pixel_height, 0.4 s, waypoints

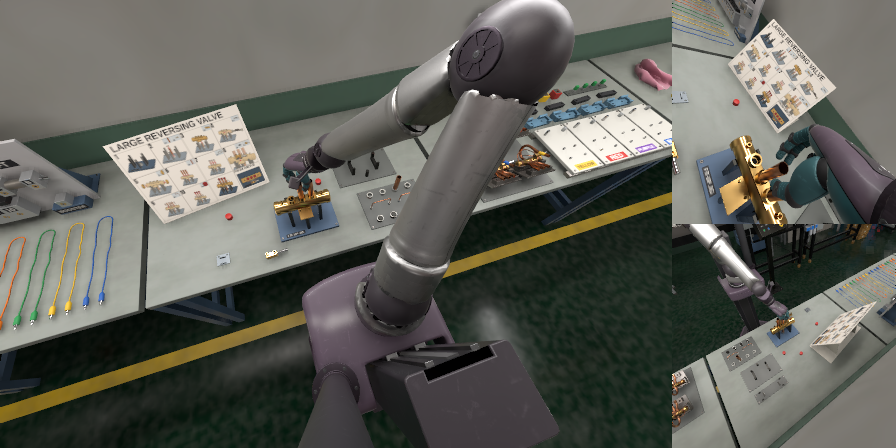R -113 615 453, -3 100 0, -79 -2 61, 27, tips 15 26 125, 24 68 125, 6 68 125, -10 40 66, -22 39 59. Base. Camera 823, 0 89 46, 100 0 0

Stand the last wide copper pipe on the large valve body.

R312173241500500500503t500498500i500502500m500502500r500500500l501499501 B500500500
